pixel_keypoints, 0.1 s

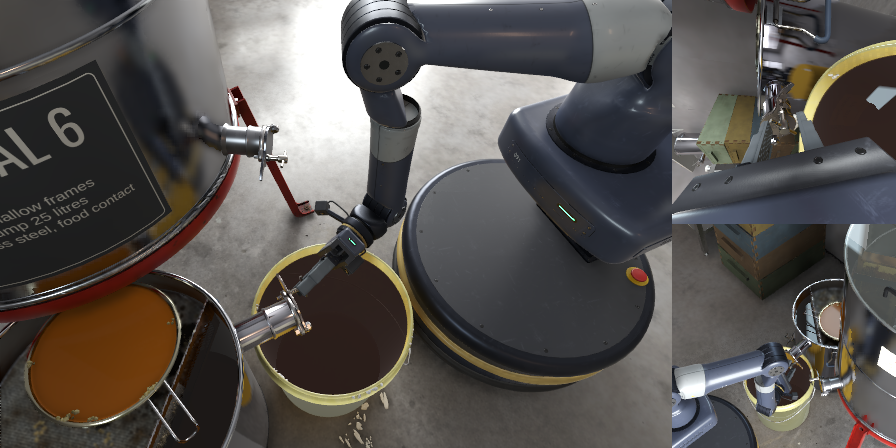R -58 112 696, -68 66 -31, -24 20 95, 37. Camera 1037, 4 -57 -82

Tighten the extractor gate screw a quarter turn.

R513524501
